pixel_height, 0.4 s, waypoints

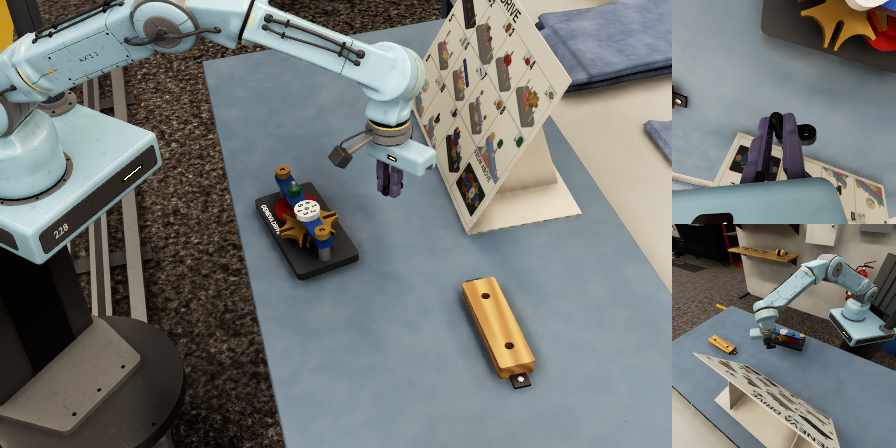R 8 971 1190, -8 99 -10, -76 0 64, 12. Camera 1064, -5 66 75, 100 7 0

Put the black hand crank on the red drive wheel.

R341164128435475543488
